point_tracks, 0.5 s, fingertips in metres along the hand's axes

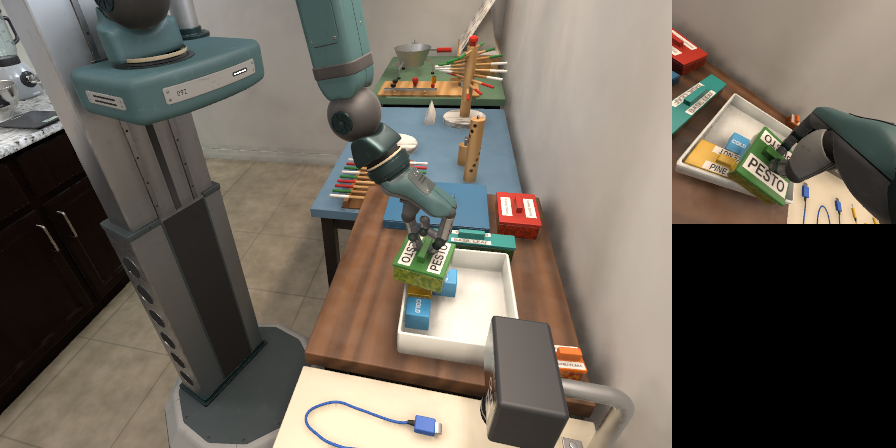R 144 35 627, 6 82 57, 88 23 -42, 1, tips 16 34 124, 16 57 125, 7 44 65. Base. Camera 538, -7 -81 -58
0: (431.3, 178.2, 0.559)
1: (418.9, 243.0, 0.631)
2: (431.8, 246.4, 0.622)
3 thumb: (0.016, 0.034, 0.124)
4 index: (0.016, 0.057, 0.125)
5 middle: (0.007, 0.044, 0.065)
base: (0.000, 0.000, 0.000)

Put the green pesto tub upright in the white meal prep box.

0: (496.0, 163.8, 0.590)
1: (476.9, 229.4, 0.657)
2: (490.0, 231.0, 0.652)
3 thumb: (0.016, 0.042, 0.122)
4 index: (0.017, 0.050, 0.123)
5 middle: (0.007, 0.045, 0.063)
